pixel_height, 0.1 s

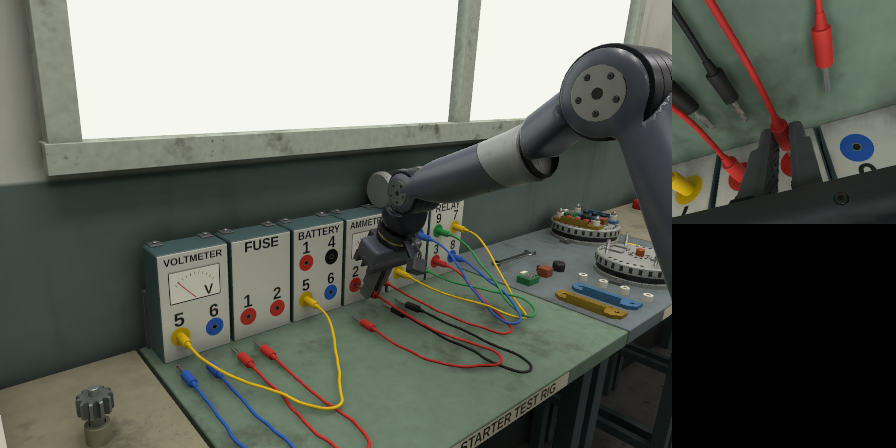R 75 376 866, -25 91 32, -79 0 -62, 12. Base. Camera 423, 1 28 96, 100 -3 0

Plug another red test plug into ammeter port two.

R367286049500500500488 B500500500
